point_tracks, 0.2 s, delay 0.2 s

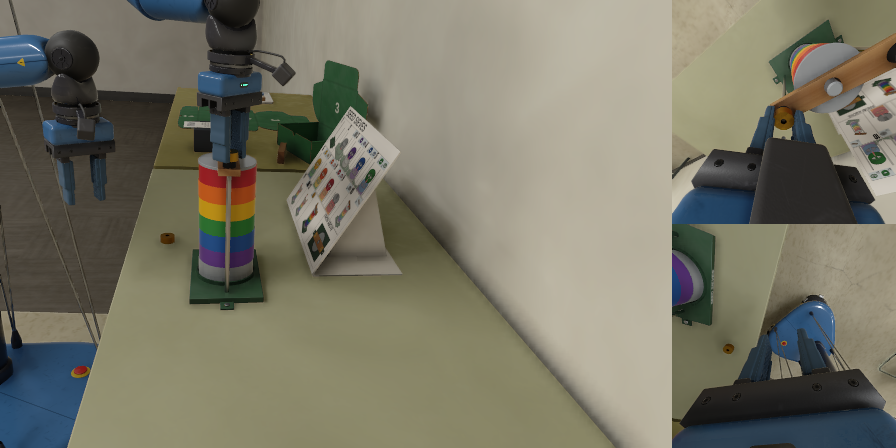R -422 -51 931, -9 92 38, -75 19 -63, 38. L -168 -114 876, -9 92 38, 51 -29 81, 28. Base. Camera 513, 9 -92 -38
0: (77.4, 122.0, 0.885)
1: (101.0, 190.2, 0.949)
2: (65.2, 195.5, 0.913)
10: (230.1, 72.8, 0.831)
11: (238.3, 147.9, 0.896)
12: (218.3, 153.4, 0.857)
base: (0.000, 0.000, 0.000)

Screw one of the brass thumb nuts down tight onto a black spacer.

0: (77.8, 122.1, 0.886)
1: (101.4, 190.2, 0.950)
2: (65.6, 195.5, 0.913)
10: (230.3, 71.4, 0.830)
11: (242.7, 145.9, 0.902)
12: (213.8, 153.0, 0.849)
